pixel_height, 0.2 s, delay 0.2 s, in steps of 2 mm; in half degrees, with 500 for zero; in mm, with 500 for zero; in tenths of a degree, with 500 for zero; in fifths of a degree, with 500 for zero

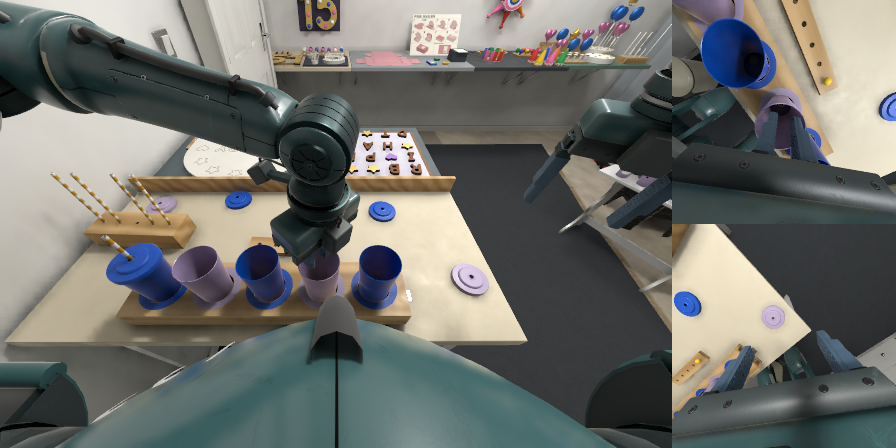R 329 212 227, 0 100 1, 86 0 -50, 88. L -32 304 204, -9 99 9, 69 -1 73, 19. Base. Head 0 48. Camera 1295, 0 74 67, 100 0 0

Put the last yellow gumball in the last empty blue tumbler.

R573204541 L321220507500472500500 B500500500 E501500
